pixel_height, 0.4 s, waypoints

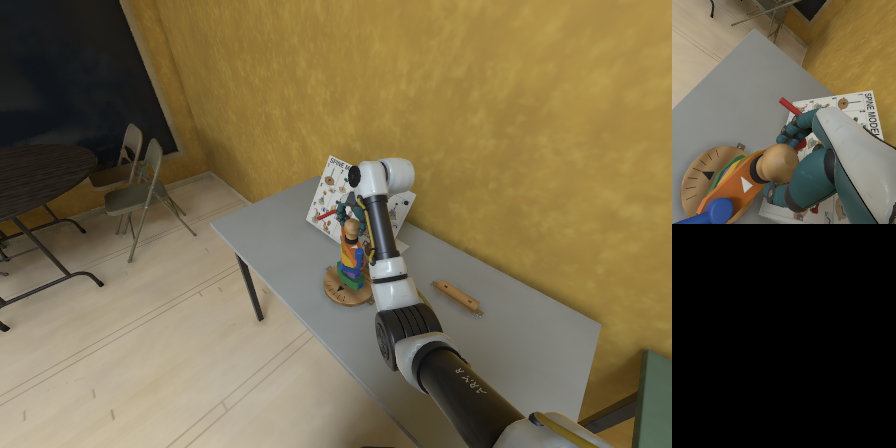R 47 463 569, 1 100 1, -64 1 77, 48, tips 15 15 125, 24 78 126, 7 79 126, -10 40 65, -21 39 59. Base. Camera 721, 0 62 78, 100 0 0

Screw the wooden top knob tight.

R351225259498414501497t500503500i500498500m500497500r500499500l500500500 B500500500
